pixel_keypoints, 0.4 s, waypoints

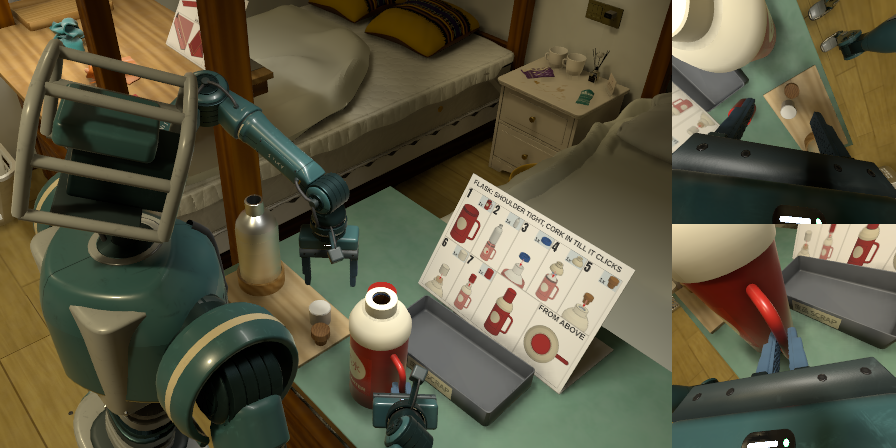R 124 313 1279, 4 -15 99, 100 2 -4, 12. L -11 108 1347, 2 78 62, -100 -3 7, 78. Base. Camera 1156, 0 -78 -63

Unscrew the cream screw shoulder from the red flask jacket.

R568786500558744500570745500 L520489430493563434546566434 B500500500
